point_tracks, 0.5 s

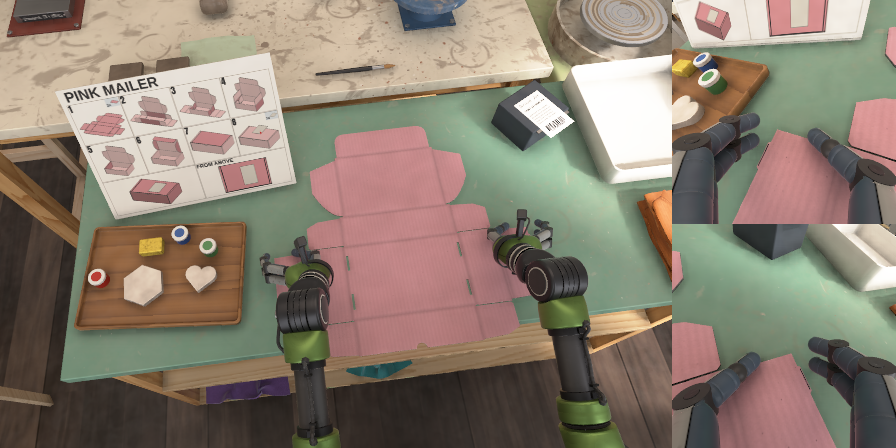R 399 9 1032, 40 -36 84, 91 5 -41, 49, tips 0 -33 145, 12 33 147, -12 33 147. L -113 72 1017, -52 -25 82, 84 -27 46, 48, tips 0 33 145, 12 -33 147, -12 -33 147. Base. Camera 1828, -3 -44 -90
0: (515.7, 250.0, 0.931)
1: (503.5, 226.3, 1.046)
2: (537.5, 228.1, 1.018)
3: (0.000, -0.033, 0.145)
4: (0.012, 0.033, 0.147)
5: (-0.012, 0.033, 0.147)
10: (309.1, 276.1, 0.919)
11: (296.2, 252.3, 1.033)
12: (267.3, 262.1, 1.001)
13: (0.000, 0.033, 0.145)
14: (0.012, -0.033, 0.147)
15: (-0.012, -0.033, 0.147)
base: (0.000, 0.000, 0.000)

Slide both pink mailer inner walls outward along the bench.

0: (527.3, 291.6, 0.896)
1: (512.9, 262.8, 1.012)
2: (549.8, 265.7, 0.982)
3: (0.000, -0.036, 0.146)
10: (313.0, 319.6, 0.884)
11: (299.5, 290.3, 0.999)
12: (268.7, 302.0, 0.966)
13: (0.000, 0.034, 0.146)
